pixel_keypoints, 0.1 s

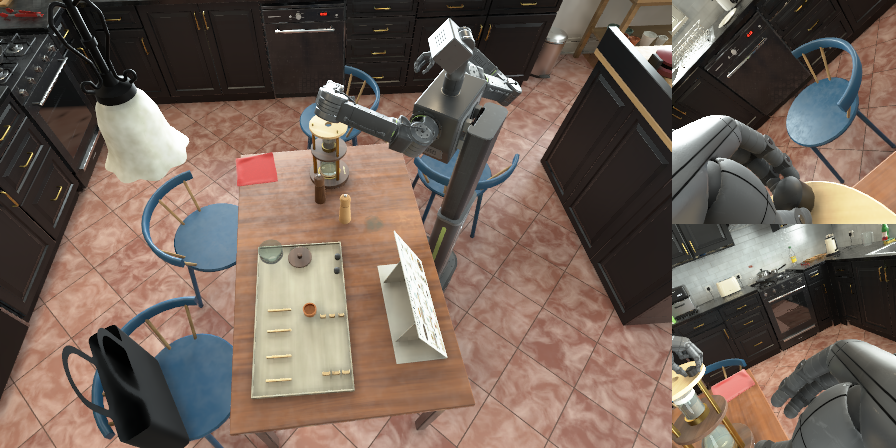R 382 -697 1811, -53 85 1, -79 -50 36, 27, tips 13 20 105, 18 59 106, 3 59 106, -11 60 102, -23 61 92. L -7 -501 1792, 0 60 80, 9 80 -59, 18, tips 14 -25 104, 20 -56 105, 4 -54 105, -8 -33 50, -18 -33 45. Base. Camera 1516, 0 -58 -81

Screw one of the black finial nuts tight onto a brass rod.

R597236500587272500578266500t500500500r500499500l500500500 L498297500496334503498329497t499488496i499507498m501505498r500499499l500499499 B500500500
